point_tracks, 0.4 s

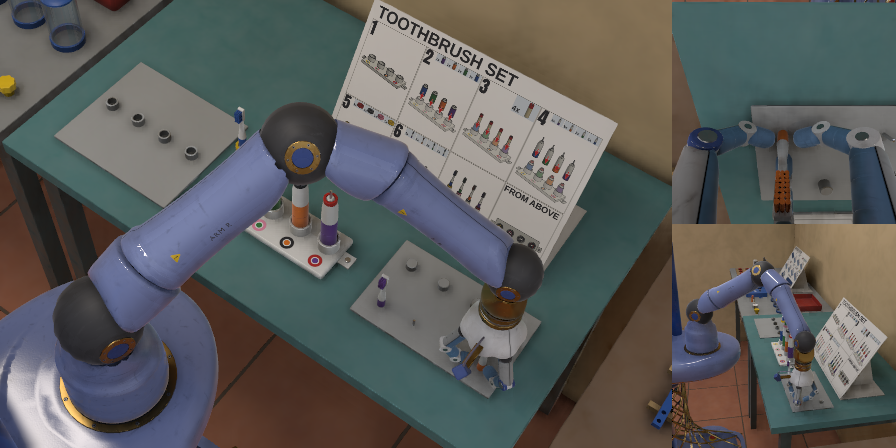R 214 204 1468, -4 57 82, -41 -76 51, 23, tips 0 -19 132, 17 10 132, -17 10 133. Base. Camera 2186, 4 -57 -82
0: (494.9, 322.0, 1.370)
1: (487.5, 373.8, 1.458)
2: (473.6, 349.8, 1.479)
3: (0.000, -0.019, 0.132)
4: (0.017, 0.010, 0.132)
5: (-0.017, 0.010, 0.133)
base: (0.000, 0.000, 0.000)

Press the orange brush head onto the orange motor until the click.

0: (493.5, 325.2, 1.377)
1: (484.4, 372.9, 1.468)
2: (474.8, 356.2, 1.483)
3: (0.000, -0.013, 0.132)
4: (0.012, 0.007, 0.132)
5: (-0.010, 0.005, 0.133)
